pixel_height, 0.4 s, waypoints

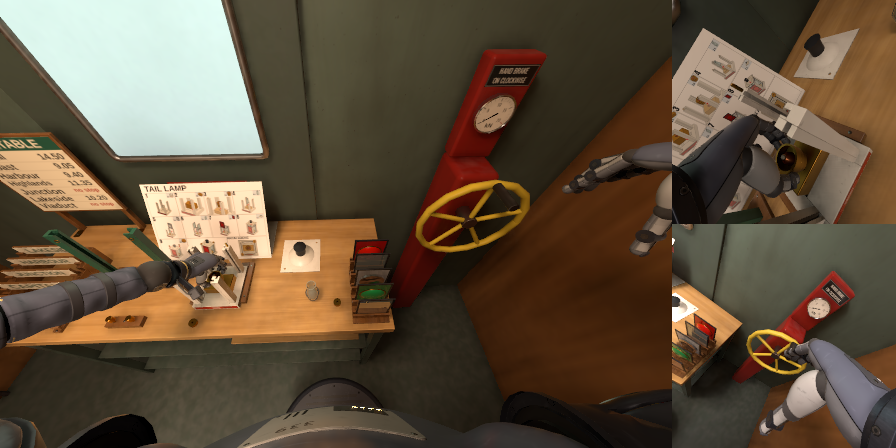R 387 236 221, 0 100 0, -5 0 100, 96, tips 15 -12 123, 21 106 124, 4 106 125, -13 107 122, -28 104 102. L -405 684 351, -13 99 6, -43 0 -90, 41, tips 15 -17 124, 23 -74 125, 6 -73 124, -10 -40 62, -21 -40 56. Base. Camera 769, 0 76 65, 100 0 0

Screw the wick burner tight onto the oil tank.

R603212532t500500500i500500500 L214275084500441500502t500500500i499499500m500499500r500500502l500500502 B500500501
